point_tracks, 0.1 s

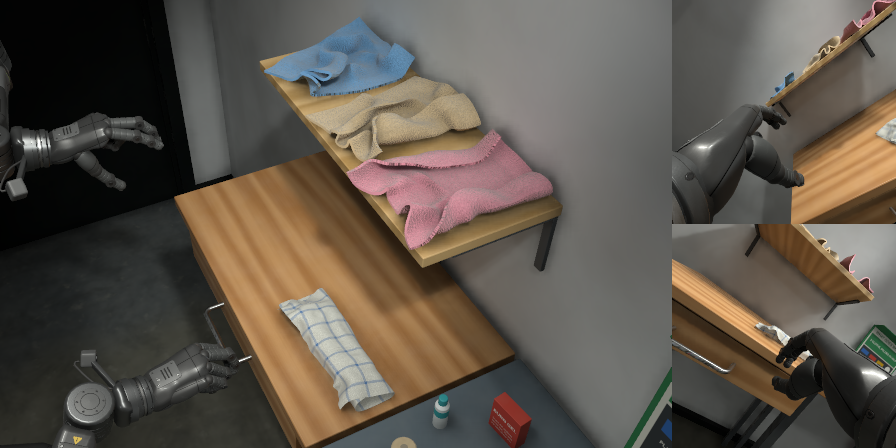R -185 242 1196, 55 31 78, 64 -75 -16, 20, tips 15 29 124, 24 64 125, 6 65 125, -10 40 66, -21 39 60. L -331 -102 1229, 65 36 67, -67 69 27, 85, tips 15 3 125, 24 -96 126, 7 -97 125, -10 -40 66, -21 -39 60. Base. Camera 1771, -1 -73 -68
0: (166.5, 361.0, 1.103)
1: (212.9, 382.1, 1.199)
2: (228.4, 364.1, 1.193)
3: (0.015, 0.029, 0.124)
4: (0.024, 0.064, 0.125)
5: (0.006, 0.065, 0.125)
6: (-0.010, 0.040, 0.066)
7: (-0.021, 0.039, 0.060)
10: (71.2, 129.4, 1.148)
11: (116.7, 183.9, 1.243)
12: (154.3, 138.7, 1.215)
13: (0.015, 0.003, 0.125)
14: (0.024, -0.096, 0.126)
15: (0.007, -0.097, 0.125)
16: (-0.010, -0.040, 0.066)
17: (-0.021, -0.039, 0.060)
base: (0.000, 0.000, 0.000)

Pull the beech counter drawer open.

0: (156.5, 343.8, 1.129)
1: (202.4, 367.6, 1.224)
2: (217.8, 350.1, 1.218)
3: (0.015, 0.030, 0.124)
5: (0.006, 0.064, 0.125)
6: (-0.010, 0.039, 0.065)
7: (-0.021, 0.039, 0.059)
10: (71.0, 129.2, 1.148)
11: (116.6, 183.8, 1.243)
12: (154.2, 138.3, 1.214)
15: (0.007, -0.096, 0.125)
16: (-0.010, -0.040, 0.065)
17: (-0.021, -0.039, 0.059)
